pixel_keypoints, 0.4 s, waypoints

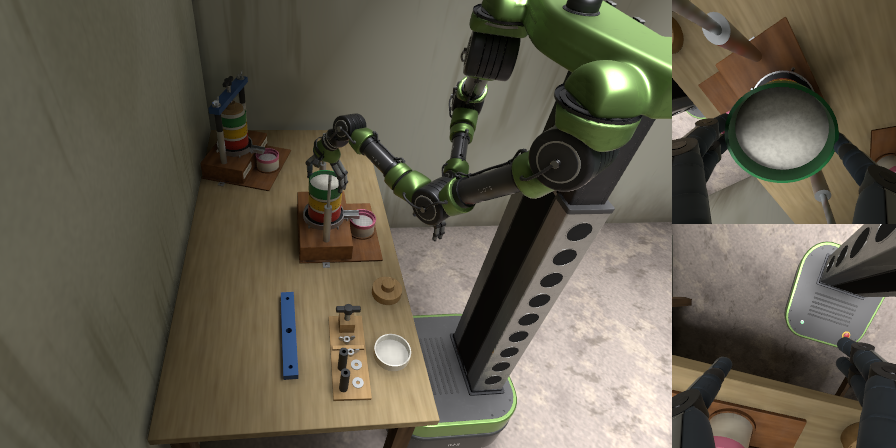R 317 1 1591, -6 73 68, 46 62 -63, 115, tips 0 -67 145, 12 65 147, -12 65 147. L -35 -141 1480, -6 73 68, -87 -37 33, 104, tips 0 59 145, 12 -62 147, -12 -62 147. Base. Camera 1135, 6 -73 -68

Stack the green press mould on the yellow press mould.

R596460500577481502601518498t500500500i500500500m500500500 L490388498471424500506444498t500503500i500498500m500498500 B500500500
